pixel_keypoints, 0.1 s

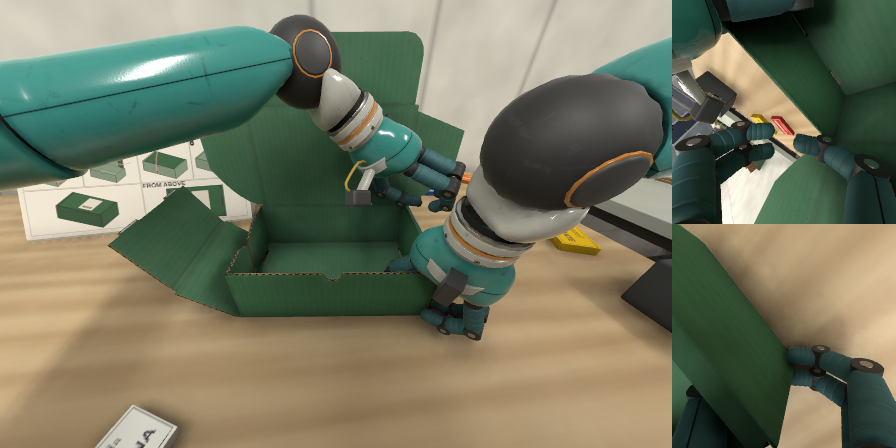R 115 113 303, -5 67 74, 81 46 -37, 4, tips 0 -11 129, 12 11 130, -12 9 129. L 136 -30 325, 71 51 48, -55 -2 83, 17, tips 0 18 129, 12 -17 130, -12 -17 131. Base. Head 0 33. Camera 269, 0 -84 -55

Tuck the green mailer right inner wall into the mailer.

R624551500577618498590631503t500503499i500496498m500498499 L540392505581474498601473509t500500500i500500500m500500500
